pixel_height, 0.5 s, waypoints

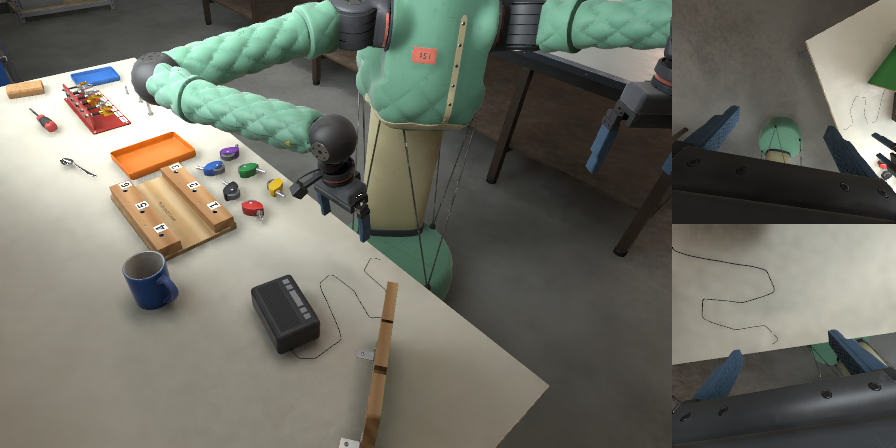R 43 619 714, 16 99 6, -67 6 74, 110. L 464 361 569, 0 100 0, -100 0 -2, 110. Camera 744, 3 66 75, 100 -4 0

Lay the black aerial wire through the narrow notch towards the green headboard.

R372216140490457517500 L632163384500500500500
